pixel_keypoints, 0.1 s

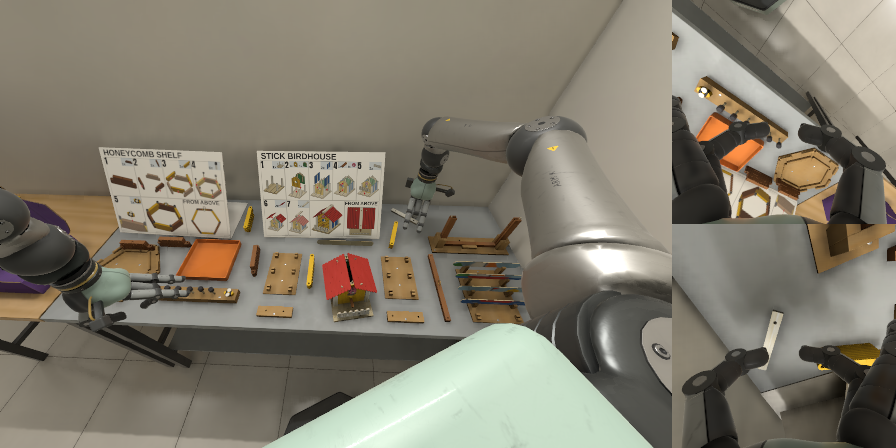R 289 -48 870, -1 68 74, -33 69 -64, 30, tips 0 -25 129, 23 102 129, 0 23 131, -23 103 129. L -440 193 522, 0 67 74, -83 41 -37, 28, tips 0 24 129, 23 -103 129, 0 -22 130, -23 -101 131. Base. Camera 680, 0 -67 -74

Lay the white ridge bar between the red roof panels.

R587442508578475503577486512t500500500i500500500m500500500r500499500 L259590499286639497314620502t500501500i500501501m500500500r500498498 B500500500
